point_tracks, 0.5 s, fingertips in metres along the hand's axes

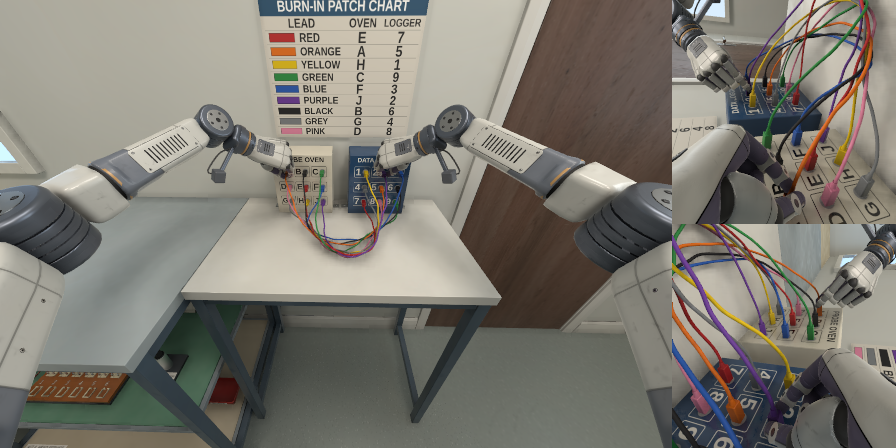R 144 -150 658, -6 19 98, -100 5 -7, 1, tips 17 36 125, 16 59 126, 6 44 71, -10 41 63, -21 40 57. L -146 -147 658, 10 20 97, -99 -7 11, 0, tips 21 -39 124, 17 -56 125, 6 -45 63, -10 -43 56, -22 -42 51. Base. Head 0 34. Camera 400, 0 -83 -56
0: (397.4, 151.7, 0.541)
1: (387.3, 171.9, 0.659)
2: (380.4, 172.2, 0.658)
3 thumb: (0.017, 0.036, 0.125)
4 index: (0.016, 0.059, 0.126)
5 middle: (0.006, 0.044, 0.071)
6 ring: (-0.010, 0.041, 0.063)
7 little: (-0.021, 0.040, 0.057)
10: (269.5, 152.0, 0.541)
11: (281.9, 172.7, 0.659)
12: (288.4, 173.0, 0.656)
13 thumb: (0.021, -0.039, 0.124)
14 index: (0.017, -0.056, 0.125)
15 middle: (0.006, -0.045, 0.063)
16 ring: (-0.010, -0.043, 0.056)
17 little: (-0.022, -0.042, 0.051)
base: (0.000, 0.000, 0.000)
head: (0.001, 0.599)

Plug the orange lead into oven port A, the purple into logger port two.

0: (397.8, 151.8, 0.539)
1: (387.5, 172.2, 0.658)
2: (380.8, 172.5, 0.656)
3 thumb: (0.016, 0.039, 0.124)
4 index: (0.017, 0.054, 0.125)
5 middle: (0.006, 0.044, 0.072)
10: (270.0, 152.9, 0.540)
11: (281.9, 173.1, 0.658)
12: (288.5, 173.3, 0.656)
13 thumb: (0.015, -0.044, 0.122)
14 index: (0.017, -0.050, 0.123)
15 middle: (0.006, -0.044, 0.065)
16 ring: (-0.010, -0.042, 0.057)
17 little: (-0.022, -0.041, 0.053)
head: (-0.001, 0.600)
